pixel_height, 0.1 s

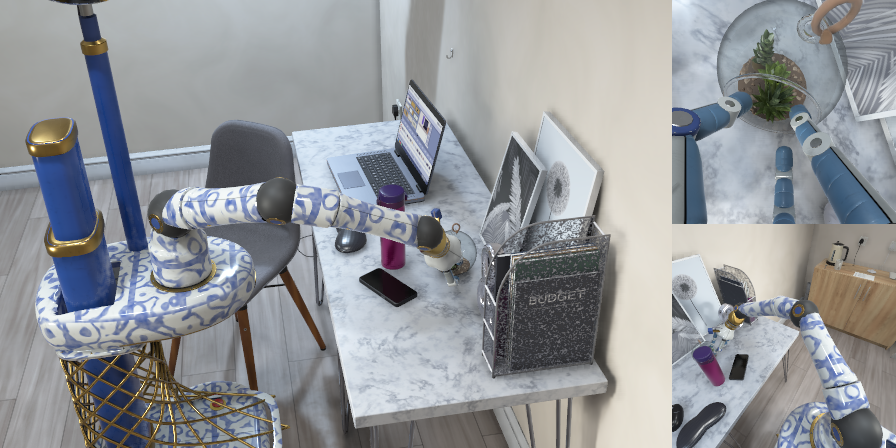R 219 1125 1637, 32 73 60, 85 7 -53, 46, tips 0 -40 147, 10 9 155, -34 20 147. Camera 1180, -3 52 85, 100 6 0

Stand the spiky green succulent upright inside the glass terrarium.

R452261058500500500505t500495501i504505501m500500500
